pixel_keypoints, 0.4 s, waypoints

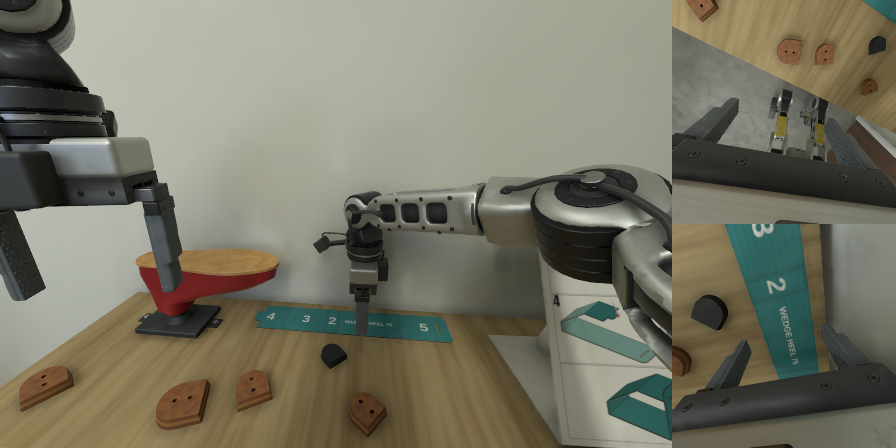R 52 173 529, 0 95 32, 11 -32 94, 90. L -212 50 237, 0 95 33, 99 -3 10, 110. Base. Camera 373, 0 -95 -33

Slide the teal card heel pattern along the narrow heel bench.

R527563523524670524525616520 L219372500 B500500500
